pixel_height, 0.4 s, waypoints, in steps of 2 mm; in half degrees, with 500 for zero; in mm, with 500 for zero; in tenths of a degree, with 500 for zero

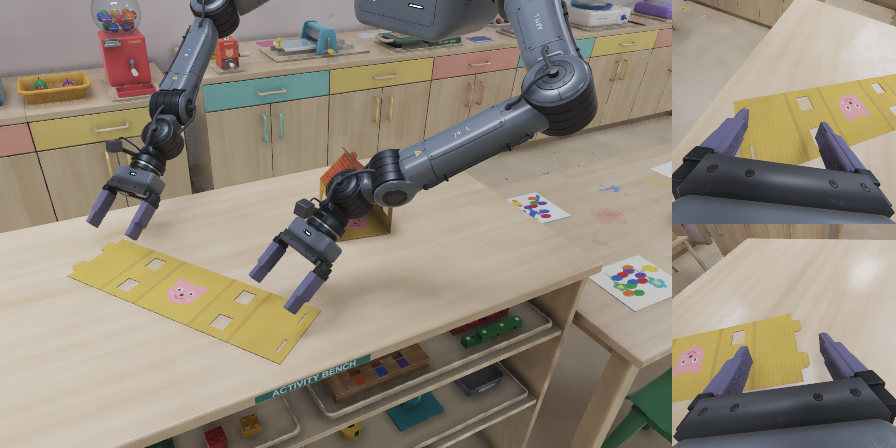R -422 582 874, -35 57 -74, -89 4 45, 94. L -85 579 689, -60 62 -51, -64 1 77, 94. Base. Camera 1419, 2 54 84, 100 -3 0

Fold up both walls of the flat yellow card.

R113224419 L288289420498467506500 B500500500
